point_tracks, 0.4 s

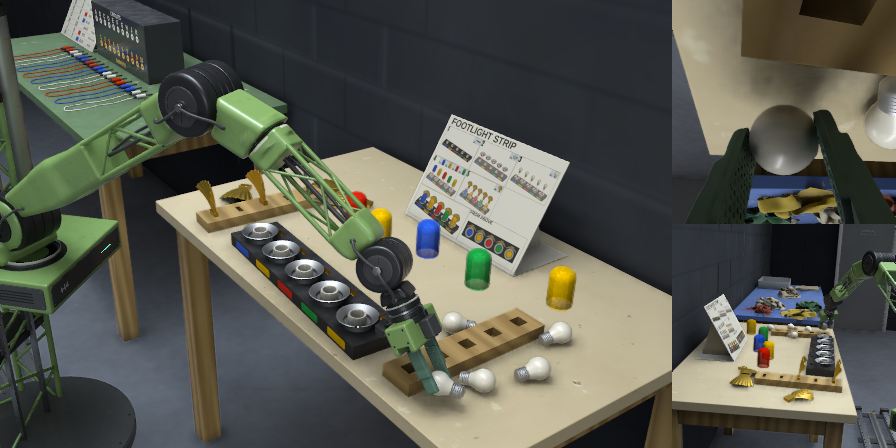R 187 292 1477, 41 91 4, 53 -28 80, 42. Base. Camera 959, 0 -90 -44
0: (411.5, 324.8, 1.472)
1: (431.3, 392.7, 1.452)
2: (446.0, 377.7, 1.502)
base: (0.000, 0.000, 0.000)

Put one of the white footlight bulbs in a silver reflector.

0: (390.7, 274.1, 1.510)
1: (401.4, 341.1, 1.501)
2: (414.8, 328.6, 1.552)
